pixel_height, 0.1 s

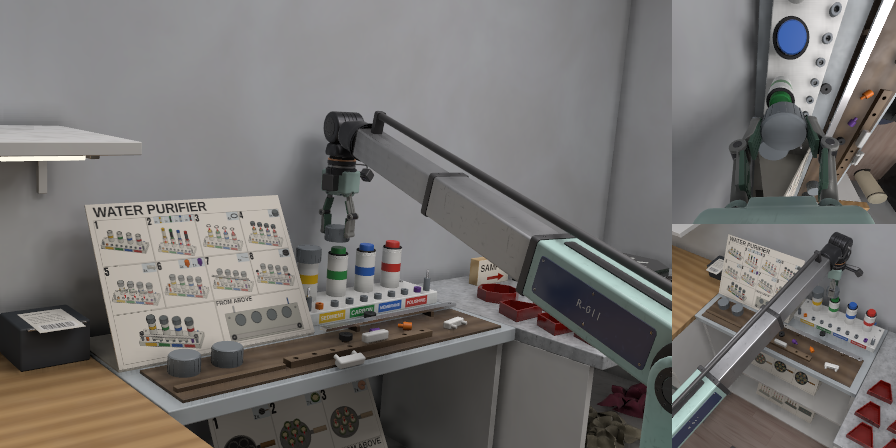R 22 312 1718, 0 100 -1, 78 0 -63, 54. Base. Camera 495, 1 17 99, 100 -6 0

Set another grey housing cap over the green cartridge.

R339229181501493500490 B500500500
